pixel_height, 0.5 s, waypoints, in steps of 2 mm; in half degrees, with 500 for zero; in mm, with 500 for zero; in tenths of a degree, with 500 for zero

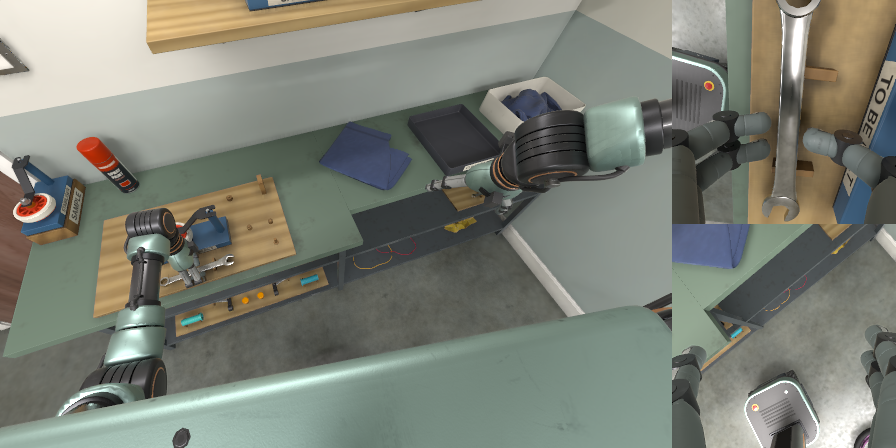R 272 447 349, 5 91 41, 96 7 -27, 126, tips 0 -75 146, 12 74 147, -12 74 147. L -391 728 297, 1 100 -4, -39 4 92, 23, tips 0 23 130, 12 -17 131, -12 -18 131. Base. Camera 1574, 0 85 53, 100 0 0

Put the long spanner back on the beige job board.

R466195564 L196269429500500500506t500500499i500495499m500495499 B500500500
